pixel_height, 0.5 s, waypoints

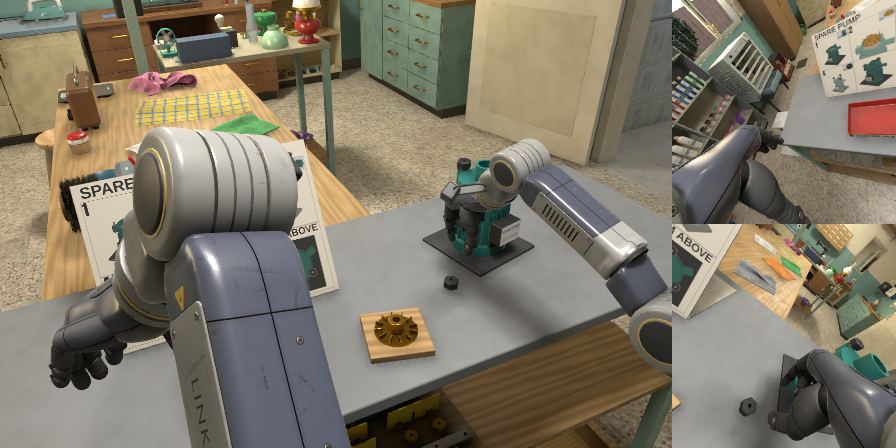R 209 568 827, 0 100 0, -34 0 94, 23, tips 15 21 125, 15 74 126, 6 43 74, -10 41 65, -22 40 59. L -163 338 306, 0 100 0, 89 0 -45, 96, tips 15 12 123, 21 -106 124, 4 -106 125, -13 -107 122, -28 -104 102. Base. Camera 667, -2 53 85, 100 4 0

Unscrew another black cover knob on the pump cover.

R490170211500551500500t500500500i500500500m500500500r500499501l500500500 L157378329500500500500 B500500500
